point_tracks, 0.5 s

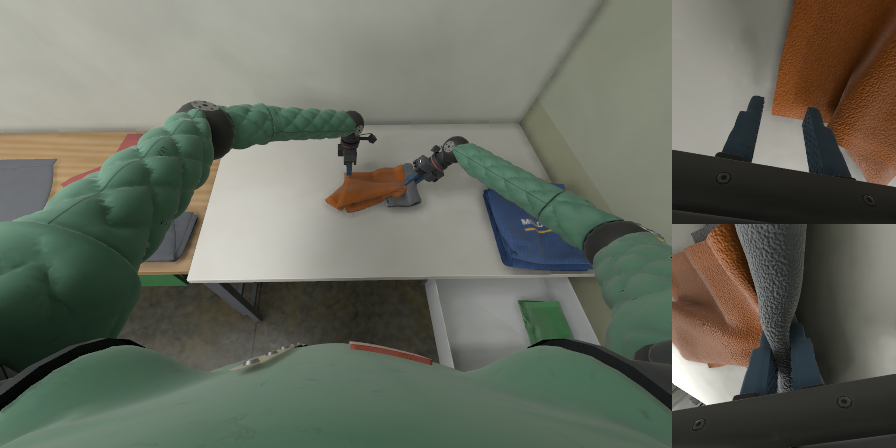R 283 -160 1052, -57 43 70, 82 30 49, 12. L 52 -224 1091, 0 54 84, 0 84 -54, 36. Base. Head 0 58. Camera 1674, 0 -52 -85
0: (433.1, 164.1, 0.968)
1: (404.8, 180.5, 1.044)
2: (410.5, 183.5, 1.060)
10: (349.1, 144.0, 0.990)
11: (348.0, 172.5, 1.075)
12: (347.7, 162.4, 1.106)
base: (0.000, 0.000, 0.000)
head: (0.001, 1.013)

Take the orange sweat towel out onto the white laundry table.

0: (433.2, 164.2, 0.969)
1: (405.3, 180.8, 1.046)
2: (410.0, 183.4, 1.059)
10: (348.7, 147.7, 1.007)
11: (347.7, 175.9, 1.091)
12: (347.4, 166.0, 1.122)
head: (0.002, 1.013)
